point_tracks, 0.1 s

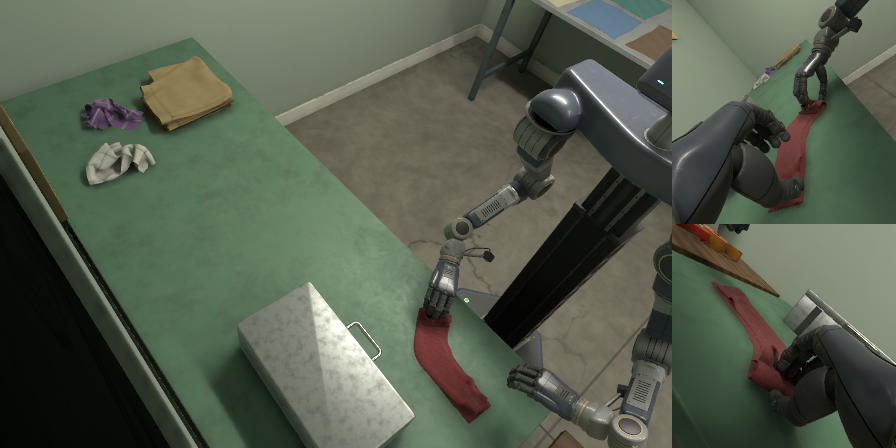R 293 247 1370, -23 88 40, -21 36 -91, 25, tips 15 29 123, 21 68 124, 4 70 125, -12 68 122, -28 70 109. L 457 388 1175, -39 25 88, 59 81 3, 45, tips 15 -17 124, 21 -77 125, 4 -77 125, -13 -77 121, -28 -79 109. Base. Camera 2041, 10 -59 -80
0: (452.6, 274.5, 1.321)
1: (438.8, 306.1, 1.390)
2: (438.5, 314.4, 1.349)
3: (0.015, 0.029, 0.123)
4: (0.021, 0.068, 0.124)
5: (0.004, 0.070, 0.125)
6: (-0.012, 0.068, 0.122)
7: (-0.028, 0.070, 0.109)
10: (563.5, 384.9, 1.069)
11: (531.3, 393.6, 1.176)
12: (515.7, 372.1, 1.174)
13: (0.015, -0.017, 0.124)
14: (0.021, -0.077, 0.125)
15: (0.004, -0.077, 0.125)
16: (-0.013, -0.077, 0.121)
17: (-0.028, -0.079, 0.109)
base: (0.000, 0.000, 0.000)

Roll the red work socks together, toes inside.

0: (452.5, 275.2, 1.321)
1: (438.6, 307.5, 1.386)
2: (438.4, 314.4, 1.353)
3: (0.016, 0.036, 0.122)
4: (0.021, 0.064, 0.124)
5: (0.004, 0.067, 0.124)
6: (-0.012, 0.066, 0.122)
7: (-0.027, 0.068, 0.109)
10: (563.5, 385.0, 1.069)
11: (531.2, 393.6, 1.176)
12: (515.7, 372.2, 1.174)
13: (0.015, -0.016, 0.124)
17: (-0.028, -0.080, 0.109)
